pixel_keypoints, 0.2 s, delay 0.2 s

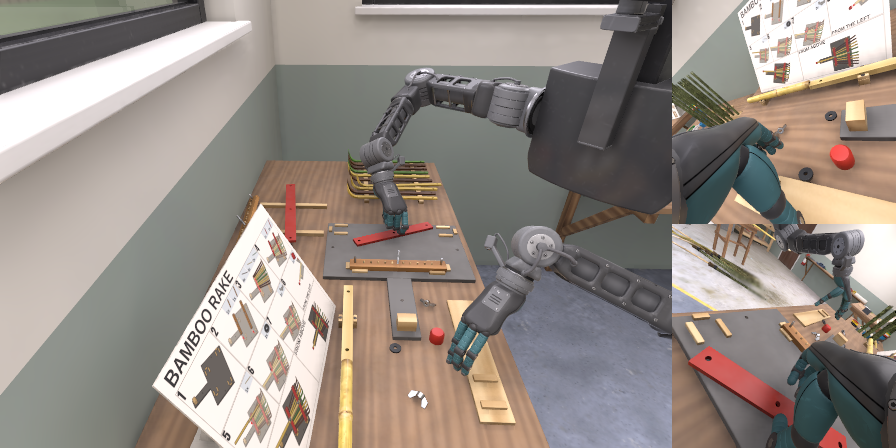R 165 15 1152, 0 85 53, 36 50 -79, 26, tips 16 19 107, 16 75 108, 6 43 74, -10 40 66. L 262 231 772, 0 84 54, 79 -33 52, 96, tips 15 12 123, 21 -106 124, 4 -106 125, -13 -107 122. Base. Camera 650, 0 -84 -54

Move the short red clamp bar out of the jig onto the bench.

R560456505552505508560519502t500500500i500500500m500500501r500500500 L647609500 B500500500
